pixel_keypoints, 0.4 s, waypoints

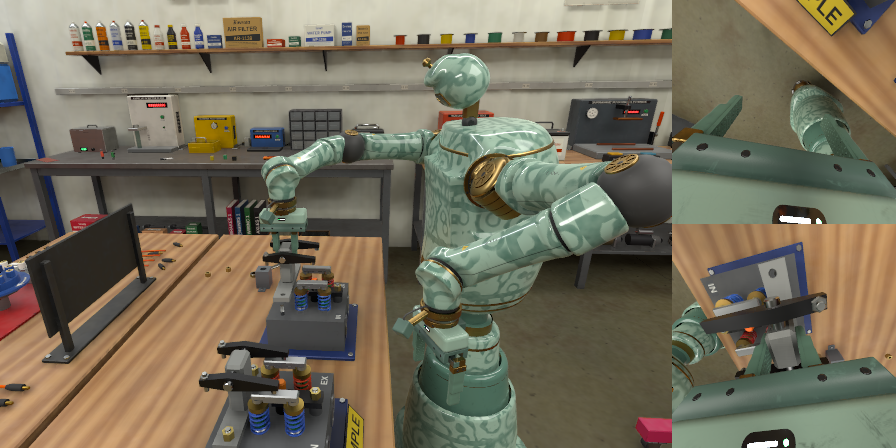R -127 79 1045, 3 93 36, -100 0 8, 32. L 183 279 754, 1 94 35, -31 -33 89, 110. Base. Camera 661, -1 -94 -35

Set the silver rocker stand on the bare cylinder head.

R447481502454547503446546501 L602640500 B500500500
